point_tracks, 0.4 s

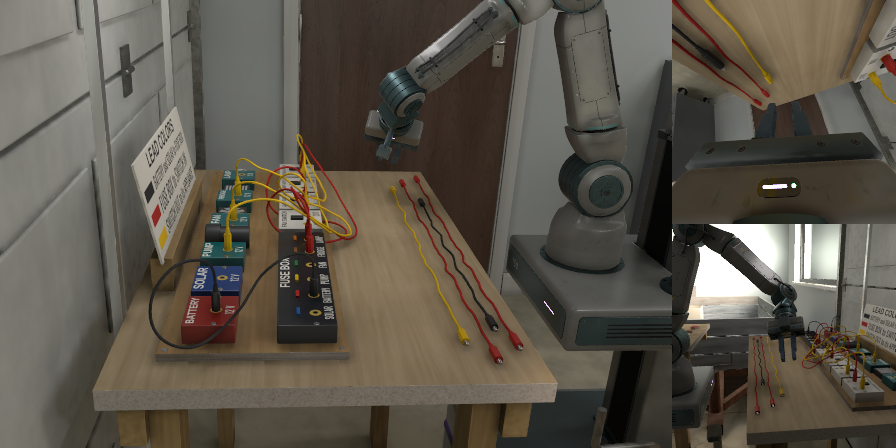R 112 -149 1461, -5 43 90, -97 -23 6, 22. Base. Camera 1266, 3 -93 -36
0: (394.0, 123.1, 1.353)
1: (396.1, 156.7, 1.459)
2: (377.4, 152.3, 1.462)
base: (0.000, 0.000, 0.000)

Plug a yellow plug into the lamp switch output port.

0: (405.0, 152.0, 1.348)
1: (405.3, 173.0, 1.465)
2: (386.3, 172.1, 1.462)
